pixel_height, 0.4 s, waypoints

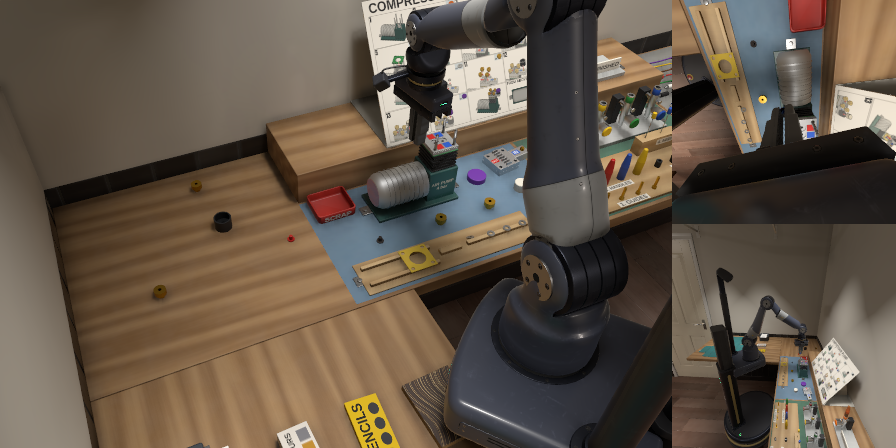R 160 772 1015, -1 100 0, -56 -1 83, 6. Base. Camera 964, 0 71 71, 100 -1 0

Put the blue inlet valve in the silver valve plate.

R444112205500520500498 B500500500
